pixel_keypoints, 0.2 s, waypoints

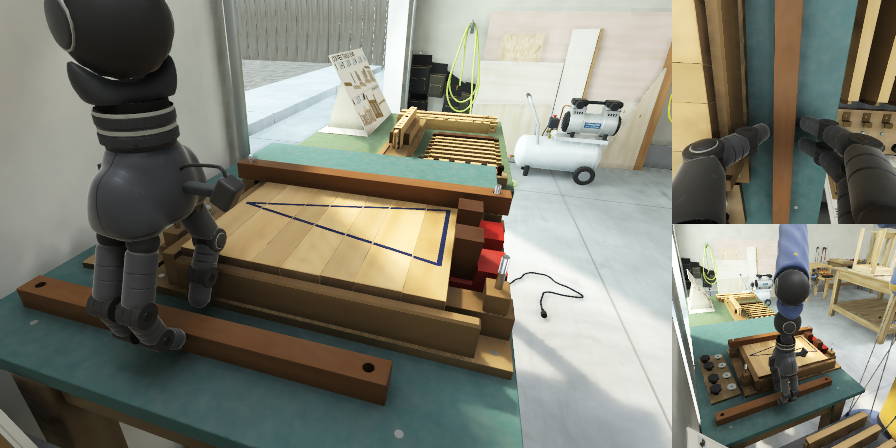R -161 88 402, -2 88 48, -33 45 -83, 38, tips 0 -31 176, 15 30 178, -15 30 178. Base. Camera 310, 1 -89 -46

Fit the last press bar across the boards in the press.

R322483510363610511323668502t500499500i500499500m500500500 B500500499
